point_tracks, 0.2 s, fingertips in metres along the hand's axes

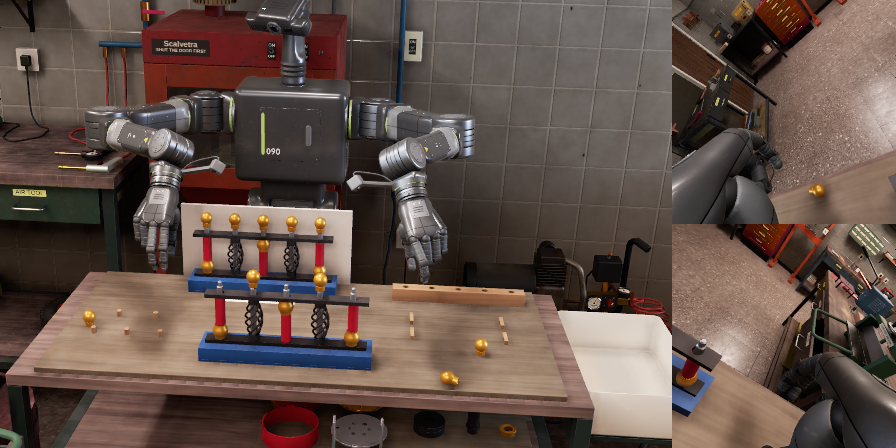R -339 66 1722, -3 95 30, -13 30 -95, 56, tips 15 11 125, 24 82 126, 6 82 126, -10 40 66, -22 39 59. L 156 92 1638, 10 94 31, -21 -29 94, 44, tips 15 -5 123, 15 -85 119, 6 -43 75, -10 -40 66, -21 -39 59. Base. Camera 1755, 3 -94 -35
0: (162.5, 197.9, 1.686)
1: (170.3, 249.8, 1.758)
2: (158.3, 262.5, 1.686)
3 thumb: (0.015, 0.011, 0.125)
4 index: (0.024, 0.082, 0.126)
5 middle: (0.006, 0.082, 0.126)
6 ring: (-0.010, 0.040, 0.066)
7 little: (-0.022, 0.039, 0.059)
10: (412.5, 211.4, 1.600)
11: (412.4, 265.9, 1.668)
12: (422.4, 277.4, 1.608)
13 thumb: (0.015, -0.005, 0.123)
14 index: (0.015, -0.085, 0.119)
15 middle: (0.006, -0.043, 0.075)
16 ring: (-0.010, -0.040, 0.066)
17 little: (-0.021, -0.039, 0.059)
base: (0.000, 0.000, 0.000)

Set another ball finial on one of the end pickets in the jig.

0: (162.4, 197.9, 1.686)
1: (170.3, 249.8, 1.758)
2: (158.2, 262.5, 1.686)
6 ring: (-0.010, 0.040, 0.065)
7 little: (-0.021, 0.039, 0.059)
10: (413.5, 226.4, 1.596)
11: (424.2, 281.5, 1.653)
12: (429.1, 290.2, 1.606)
13 thumb: (0.016, -0.016, 0.107)
14 index: (0.017, -0.074, 0.108)
